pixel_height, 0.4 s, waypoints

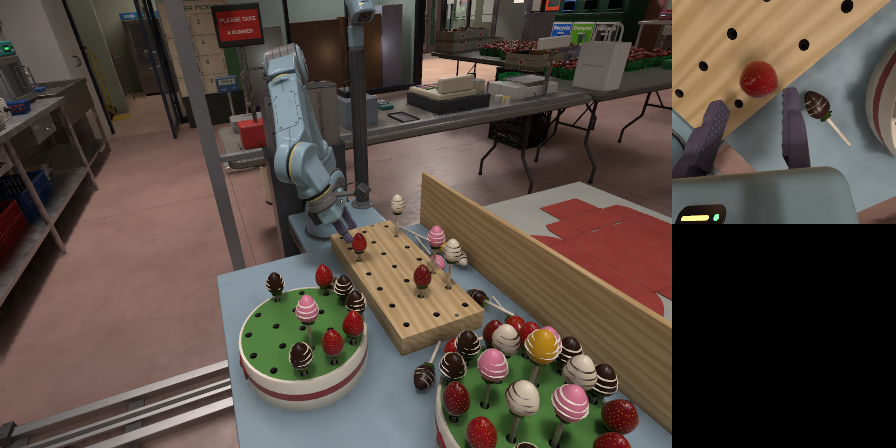R -4 428 690, 47 88 -8, -16 -1 -99, 50. Base. Camera 556, -4 50 87, 100 7 0

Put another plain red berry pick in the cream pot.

R355246100502500500500 B500500500
